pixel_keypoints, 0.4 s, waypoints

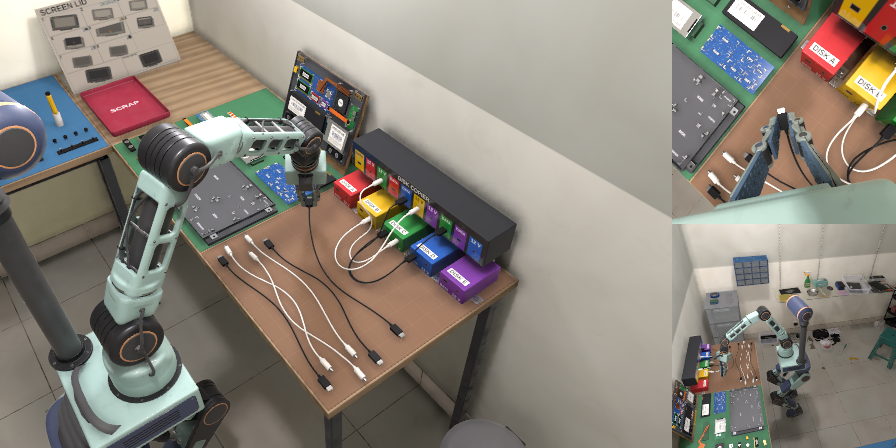R -70 -65 1492, 1 44 90, 100 -2 0, 16. Base. Camera 1082, -1 -72 -69

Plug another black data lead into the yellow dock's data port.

R483407483487445484495448480 B500500500
